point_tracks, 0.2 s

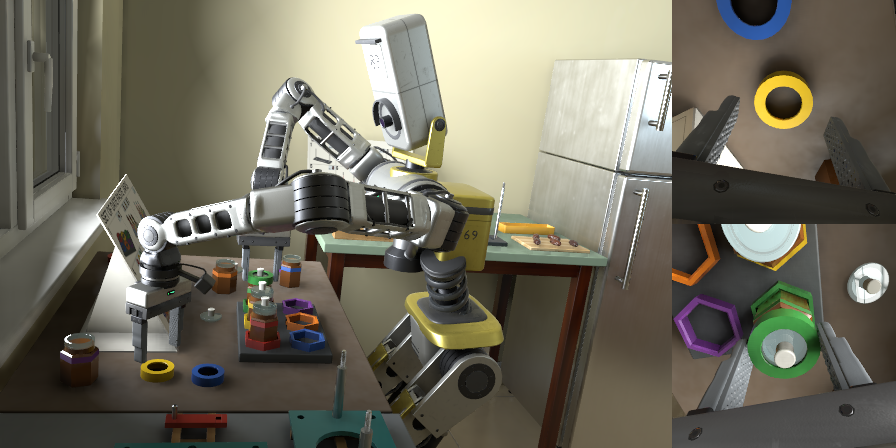R -166 113 1374, -10 97 23, -97 -4 -25, 56. L -311 215 1091, -10 97 23, -46 16 -87, 74. Base. Camera 544, 10 -97 -23
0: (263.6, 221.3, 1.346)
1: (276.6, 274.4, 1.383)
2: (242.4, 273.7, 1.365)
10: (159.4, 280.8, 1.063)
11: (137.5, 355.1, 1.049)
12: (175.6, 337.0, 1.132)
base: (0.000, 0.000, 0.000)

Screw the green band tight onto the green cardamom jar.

0: (263.4, 221.3, 1.347)
1: (279.3, 274.4, 1.385)
2: (239.1, 273.4, 1.364)
10: (159.2, 284.9, 1.065)
11: (137.4, 359.2, 1.051)
12: (175.4, 340.8, 1.134)
